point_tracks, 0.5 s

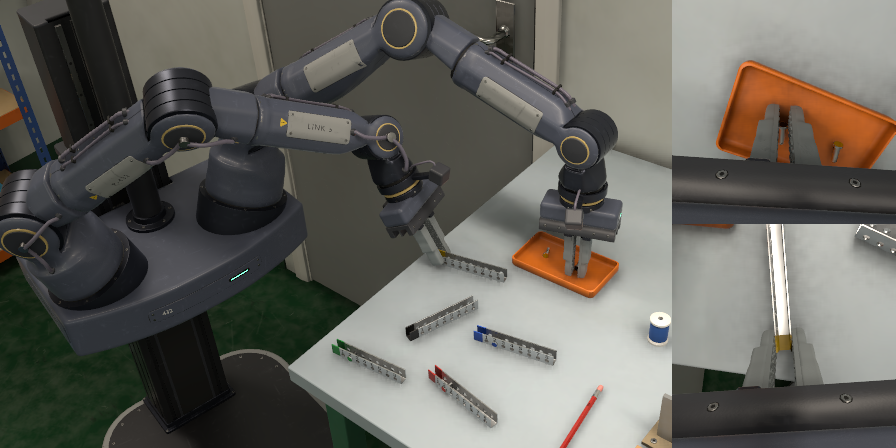R 166 48 1431, 48 81 34, -52 58 -63, 13. L 370 67 1365, 8 83 55, -90 -18 40, 8. Camera 945, -12 -78 -61
0: (404.4, 191.6, 1.390)
1: (442.5, 246.3, 1.442)
2: (433.3, 258.7, 1.420)
10: (580.5, 200.4, 1.299)
11: (565.9, 264.5, 1.370)
12: (584.4, 268.1, 1.359)

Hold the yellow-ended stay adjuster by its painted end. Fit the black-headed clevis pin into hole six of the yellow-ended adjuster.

0: (404.2, 191.6, 1.390)
1: (440.6, 248.7, 1.437)
2: (435.1, 256.2, 1.425)
10: (568.0, 187.9, 1.279)
11: (556.5, 253.2, 1.351)
12: (569.6, 255.8, 1.343)
